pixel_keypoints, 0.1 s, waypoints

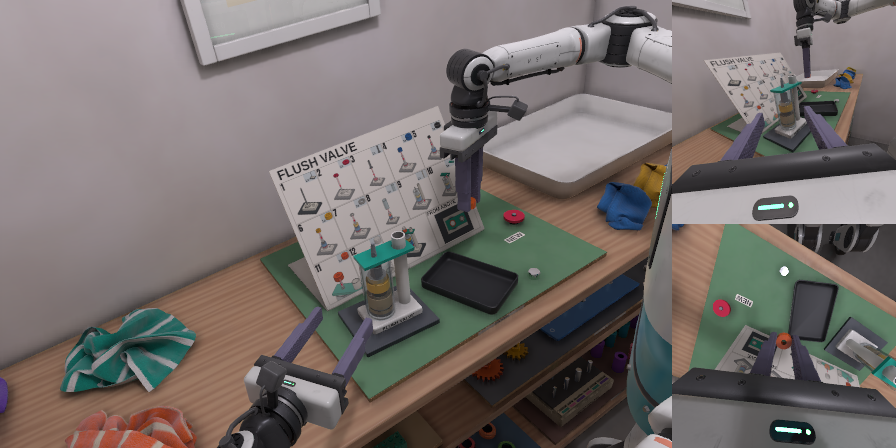R 265 -47 942, 15 82 55, -66 49 -56, 27. L 7 153 731, 43 -47 77, 90 12 -42, 75. Base. Camera 682, -15 -82 -55

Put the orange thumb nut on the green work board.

R645385536648461524641467543 L449758447518671447461651450 B500500500
